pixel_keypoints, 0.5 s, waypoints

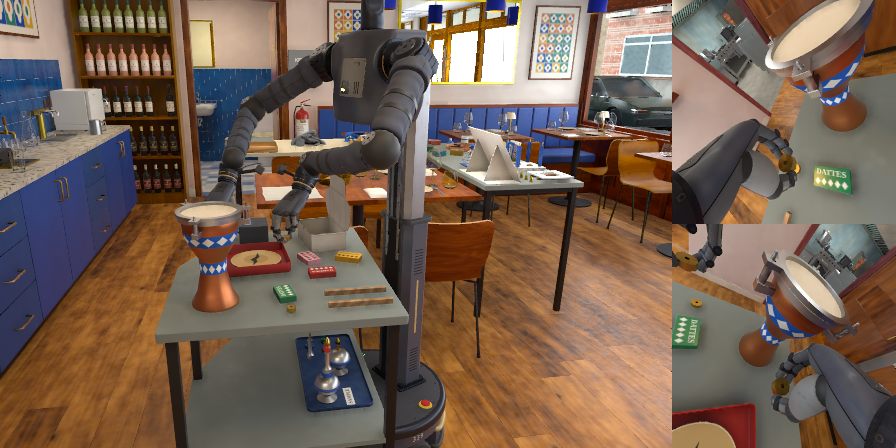R -347 7 1607, -1 95 30, -29 28 -91, 21, tips 15 29 124, 24 65 126, 6 64 125, -10 41 57, -21 41 52. L -144 35 1462, -1 95 30, 58 -24 78, 21, tips 15 -28 124, 24 -64 125, 6 -64 125, -10 -41 57, -22 -41 51. Base. Camera 666, 0 -95 -30

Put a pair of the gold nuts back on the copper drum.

R373402476377458473375462480t500506499i500495499m500498499r500501501l501500500 L421417440425480439420484445t501491498i499506499m500504499r499498500l500500500 B500500500
